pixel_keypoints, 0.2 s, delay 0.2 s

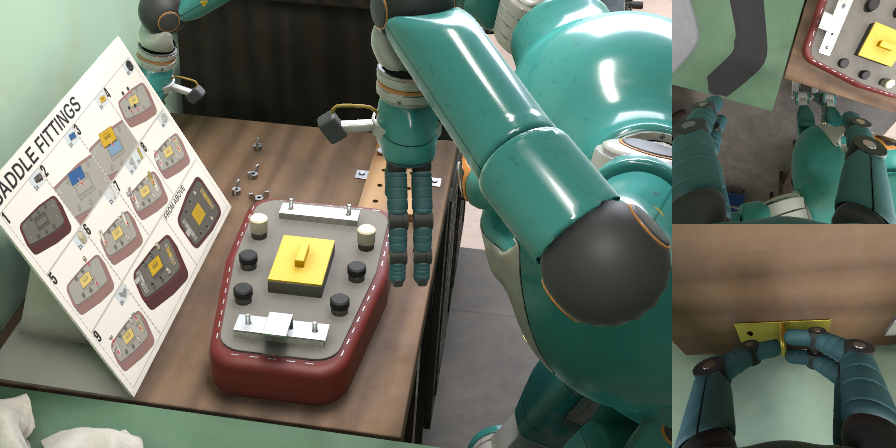R -306 -129 1781, -22 79 58, -19 54 -82, 2, tips 0 -11 130, 12 8 130, -12 8 131. L 65 2 1112, -1 83 56, -6 -56 83, 126, tips 0 75 145, 12 -74 147, -12 -74 147. Base. Camera 912, 1 -83 -56

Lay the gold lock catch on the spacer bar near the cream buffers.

R321281500313374498310381501t500504498i500497499m500497498 L569343500 B500500500
